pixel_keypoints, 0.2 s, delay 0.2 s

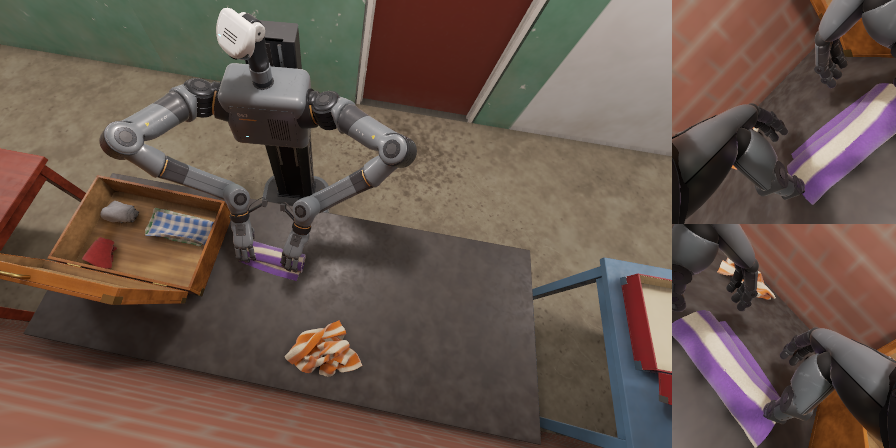R -318 89 1186, -4 47 88, 7 88 -47, 70, tips 17 3 123, 27 90 125, 6 90 125, -16 90 121. L -161 119 1178, -3 47 88, 37 -81 45, 70, tips 17 -3 123, 28 -90 125, 6 -90 125, -16 -90 121. Base. Camera 1999, 3 -39 -92

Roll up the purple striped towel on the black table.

R412508525419520517418543522t500513500i499487500m500488500r501488500 L457520524461533516453555519t500487500i499511500m500512500r501513500
